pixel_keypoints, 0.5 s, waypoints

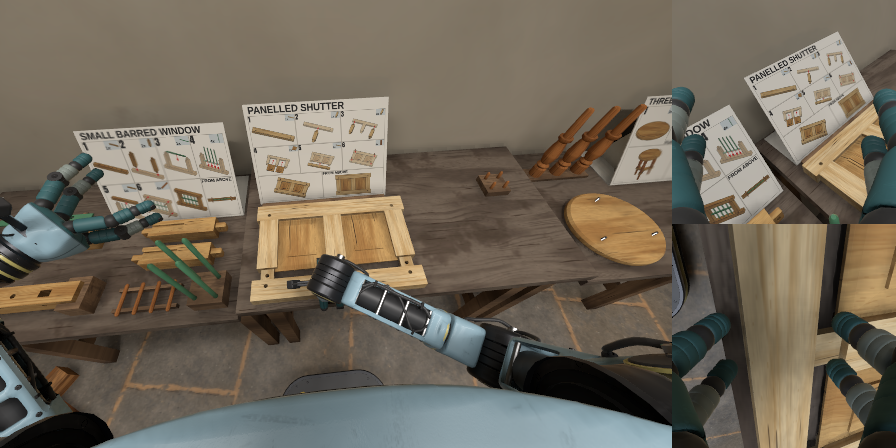R -16 151 660, -3 26 97, -10 -96 25, 65, tips 19 -42 131, 19 39 131, -19 39 131, -19 -43 131. L -353 -54 418, 52 -66 54, 82 57 -8, 112, tips 19 66 131, 19 -66 131, -19 -66 131, -19 66 131. Base. Camera 677, 0 -56 -83

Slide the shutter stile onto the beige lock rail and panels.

R480557538484613485482563529t500502500i500502500m500502500r500501500 L199526501314483500254415500 B500500500
